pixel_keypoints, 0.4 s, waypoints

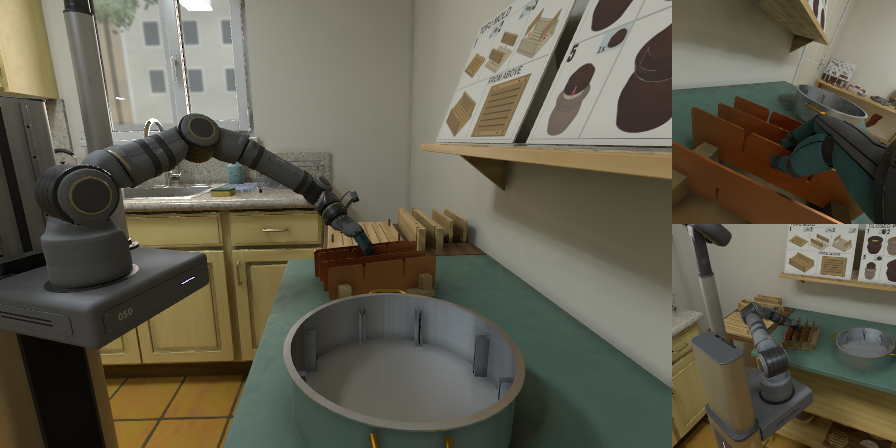R 79 74 862, 51 84 18, 20 8 -98, 0, tips 13 36 104, 20 44 106, 6 44 105. Base. Camera 345, -2 -97 -23

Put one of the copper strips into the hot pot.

R506424450530491457535491447t505532481i495481490m497486491
